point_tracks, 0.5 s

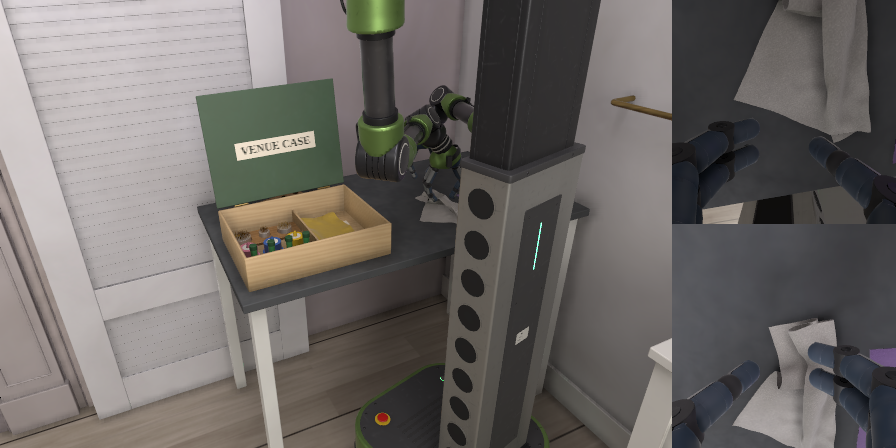R 282 -168 1634, 4 88 46, 92 -22 33, 38, tips 0 -28 145, 12 27 146, -12 27 146. L 316 -87 1481, 4 88 47, 99 -8 7, 39, tips 0 29 146, 12 -27 146, -12 -27 146. Base. Camera 715, -4 -88 -46
0: (423.1, 136.0, 1.578)
1: (413.9, 173.2, 1.624)
2: (429.3, 169.9, 1.644)
3: (0.000, -0.028, 0.145)
4: (0.012, 0.027, 0.146)
5: (-0.012, 0.027, 0.146)
10: (444.5, 155.1, 1.424)
11: (451.6, 192.7, 1.483)
12: (432.2, 194.3, 1.478)
13: (0.000, 0.029, 0.146)
14: (0.012, -0.027, 0.146)
15: (-0.012, -0.027, 0.146)
base: (0.000, 0.000, 0.000)

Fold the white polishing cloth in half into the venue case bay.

0: (419.3, 133.3, 1.582)
1: (409.7, 170.3, 1.630)
2: (426.2, 167.5, 1.646)
3: (0.000, -0.029, 0.145)
4: (0.012, 0.028, 0.146)
5: (-0.012, 0.028, 0.146)
10: (438.8, 159.7, 1.449)
11: (446.7, 197.5, 1.501)
12: (426.4, 197.2, 1.508)
14: (0.012, -0.028, 0.146)
15: (-0.012, -0.028, 0.146)
